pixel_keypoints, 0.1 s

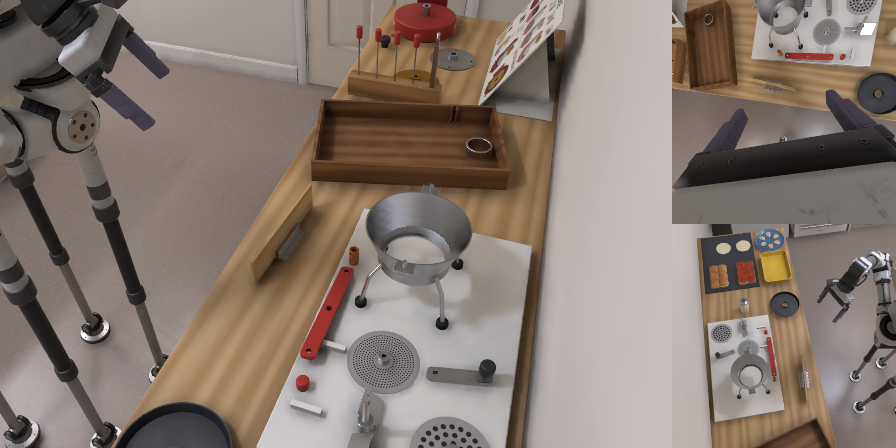R -258 -182 818, 55 55 63, 3 74 -67, 110. Base. Camera 1671, 0 -73 -69

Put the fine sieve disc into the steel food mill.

R246207500 B518462501
